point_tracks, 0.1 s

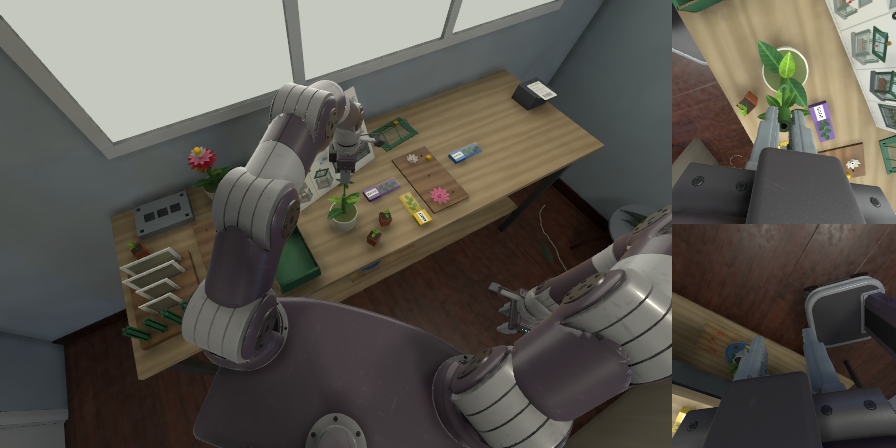R 457 261 812, 0 50 87, -36 81 -46, 40. L 27 -141 898, 0 50 86, 2 -86 50, 15. Base. Camera 1795, 0 -50 -87
0: (528.8, 308.5, 0.708)
1: (505.1, 309.2, 0.826)
2: (503.0, 330.5, 0.798)
10: (345.3, 146.7, 0.794)
11: (344.2, 171.2, 0.907)
12: (344.1, 180.3, 0.889)
base: (0.000, 0.000, 0.000)

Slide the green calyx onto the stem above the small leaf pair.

10: (344.9, 148.9, 0.801)
11: (343.8, 173.4, 0.912)
12: (343.7, 181.5, 0.897)
